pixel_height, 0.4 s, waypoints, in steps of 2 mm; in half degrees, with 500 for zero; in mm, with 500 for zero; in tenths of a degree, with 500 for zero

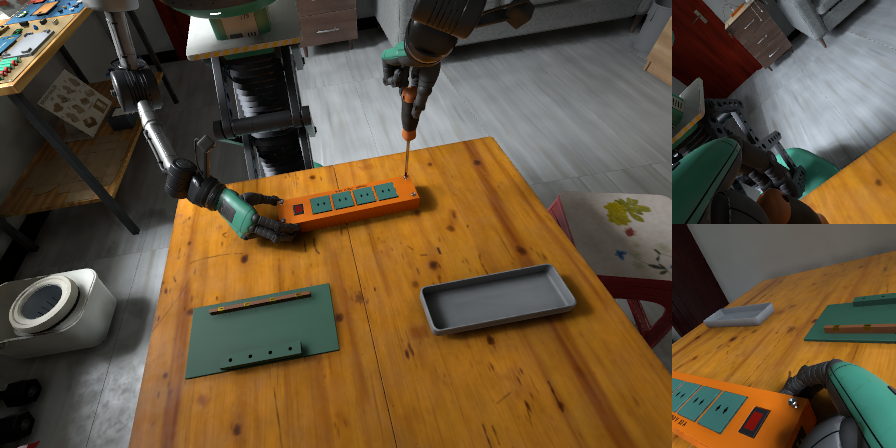R -159 533 477, 78 55 31, 37 0 -93, 68, tips 15 6 124, 23 90 125, 6 88 125, -10 43 56, -22 42 51. L 100 340 545, -4 100 5, 14 6 -99, 24, tips 14 -27 124, 23 -65 125, 6 -68 126, -10 -43 56, -21 -38 54. Base. Camera 1237, -8 77 64, 99 10 0

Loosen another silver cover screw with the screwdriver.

R286215352500500500485t503530496i499484499m500483497r500499500l501500500 L413103447500465499485t503473491i498512496m499515494r500500500l501500500 B500500500
